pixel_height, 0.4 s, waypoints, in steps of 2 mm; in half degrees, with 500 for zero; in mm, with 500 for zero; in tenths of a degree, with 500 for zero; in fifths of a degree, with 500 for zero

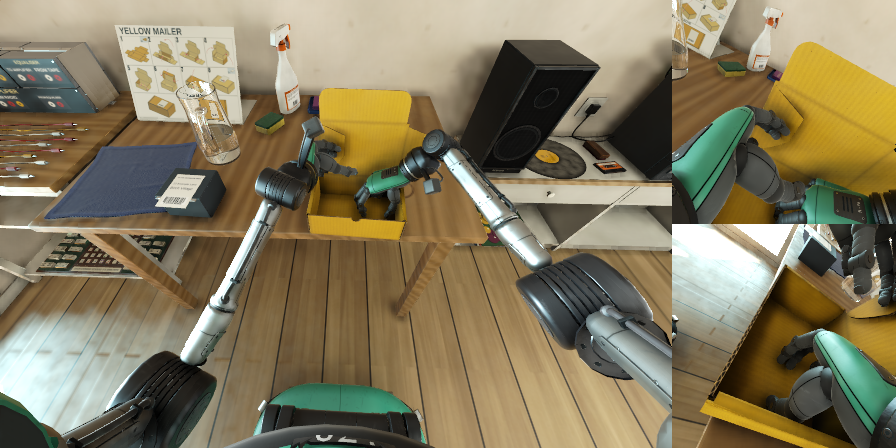R 101 493 423, -3 100 -7, -99 -2 17, 45, tips 16 17 124, 24 77 125, 6 78 125, -10 40 66, -21 39 60. L 13 360 464, 75 50 43, 50 0 -87, 66, tips 15 -5 124, 25 -85 126, 7 -88 126, -10 -40 66, -22 -39 60. Base. Head 3 43. Camera 1261, -1 79 61, 100 1 0

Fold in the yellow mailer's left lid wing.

R375214377498499500507t495497500i500500500m500511503l500500498 L335163451500508500502t500500500i500496500m500499500r500500500l500500500 B501500500
